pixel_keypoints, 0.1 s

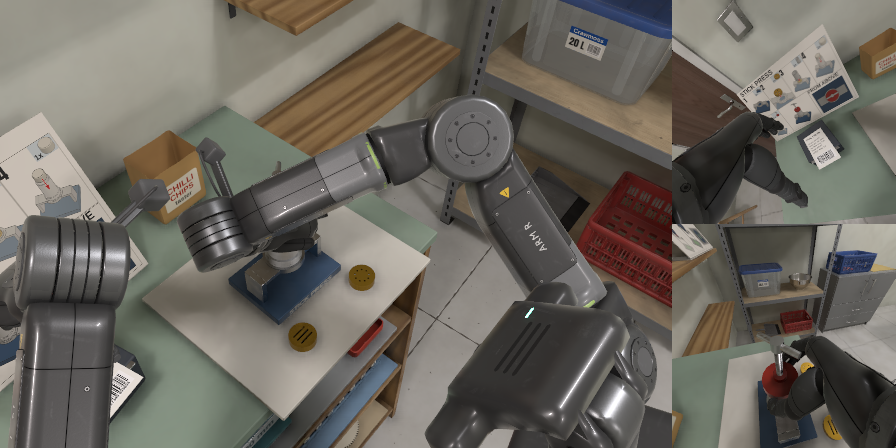R -83 -10 914, -20 9 98, 95 -23 22, 58, tips 14 11 124, 24 84 125, 6 84 126, -10 42 56, -22 42 51. L -282 109 641, -1 65 76, 87 37 -31, 96, tips 15 12 123, 21 -106 124, 4 -106 125, -13 -107 122, -28 -104 102. Base. Camera 858, 2 -65 -76

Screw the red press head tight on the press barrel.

R476461514424510489466467512t500496500i500503500m500502500r500500500l501499501 L191548499274688499193618499 B500500500
